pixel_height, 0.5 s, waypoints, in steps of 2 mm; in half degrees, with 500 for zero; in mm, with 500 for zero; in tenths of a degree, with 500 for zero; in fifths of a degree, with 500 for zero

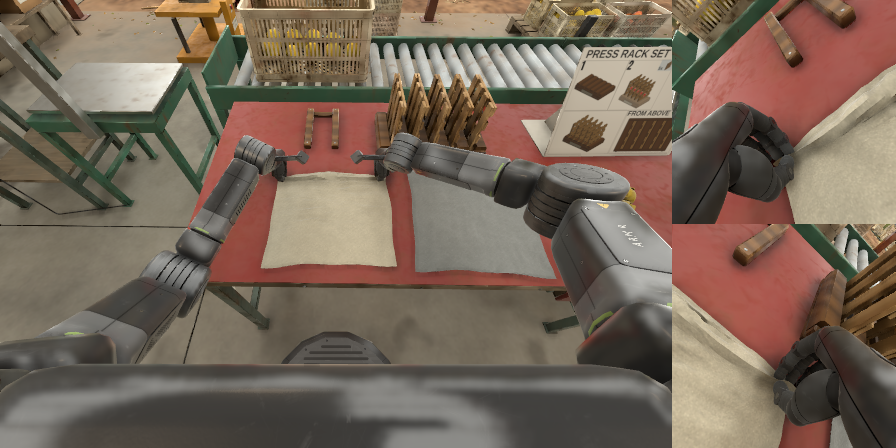R 134 603 541, 0 100 0, -2 0 100, 2, tips 17 45 119, 21 59 122, 4 64 123, -12 65 122, -28 67 110. L -167 603 537, 0 100 0, 2 0 -100, 1, tips 17 -46 118, 21 -60 122, 4 -65 123, -12 -67 122, -27 -69 109. Base. Head 0 57. Camera 1415, 0 85 53, 100 0 0

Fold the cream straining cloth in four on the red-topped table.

R379178405500500500523t498481506i500507503m500502503r500500500l500501500 L281179405500500500503t499507504i500501502m500503501r500508500l500508500 B500500500 E501500
